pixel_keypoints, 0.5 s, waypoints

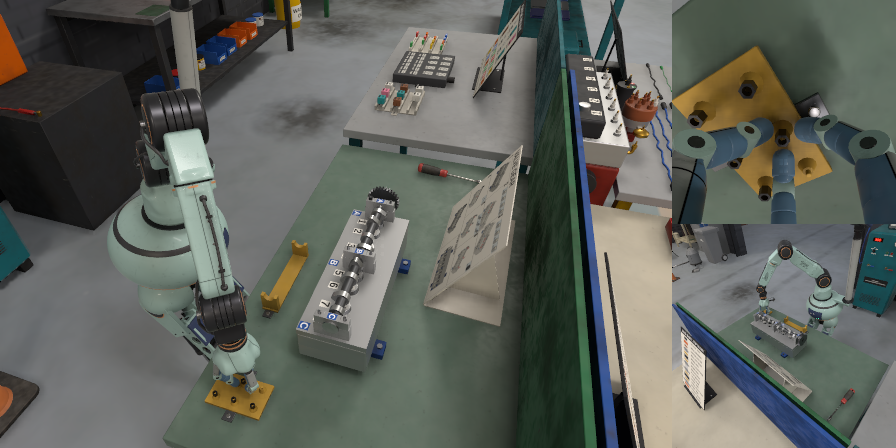R -202 342 1005, 2 75 66, 98 -14 13, 20, tips 0 -18 147, 16 9 147, -16 9 147. Base. Camera 945, -2 -75 -66

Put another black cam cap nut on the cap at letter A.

R399684500403732501412729499t500507500i492495500m511494500
